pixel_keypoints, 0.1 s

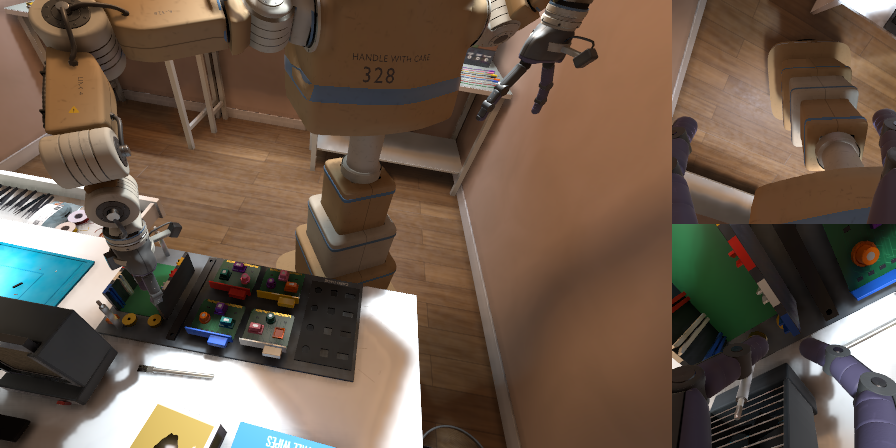R -374 134 614, -17 73 66, 73 54 -41, 23, tips 0 -20 146, 0 19 147. L 351 -228 615, -11 68 72, -92 21 -33, 126, tips 0 75 146, 0 -74 147. Base. Camera 689, 11 -68 -72

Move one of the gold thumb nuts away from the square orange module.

R279558511293602514296624509t500500500i500500500 L709231500646334500699325500 B500500500
